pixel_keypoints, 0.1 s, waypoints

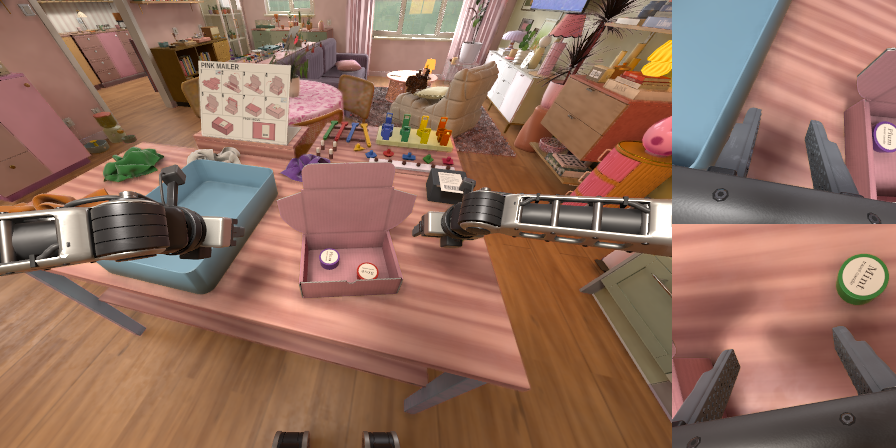R 252 25 576, 5 21 98, 99 8 -7, 82. L -224 15 463, 3 4 100, 100 4 -4, 40. Base. Head 0 45. Camera 1317, 0 -71 -71

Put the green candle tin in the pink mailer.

R639495586599505575638514559 L351508500404510500378509499 B500500500 E505500
